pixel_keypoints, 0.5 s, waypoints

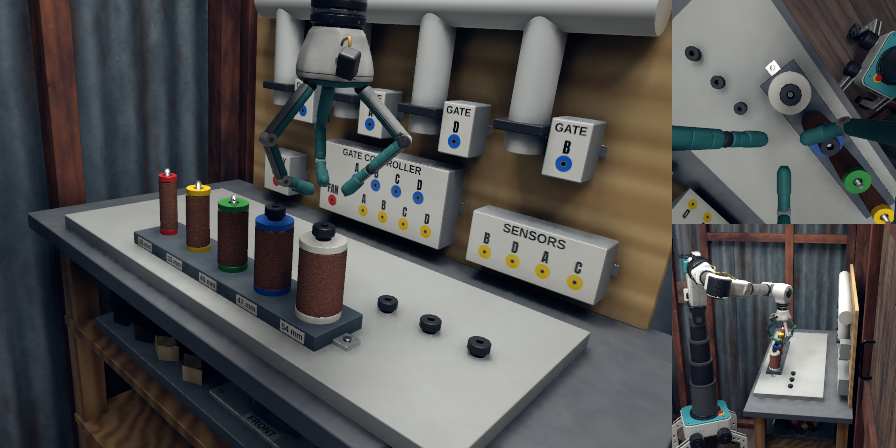R -13 -19 638, -7 94 32, -93 -18 32, 38, tips 0 -25 167, 22 12 167, -22 13 167. Base. Camera 1196, 7 -94 -32

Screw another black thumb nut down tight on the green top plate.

R529362516537502562502516469t500500500i500500500m501501500 B500500500
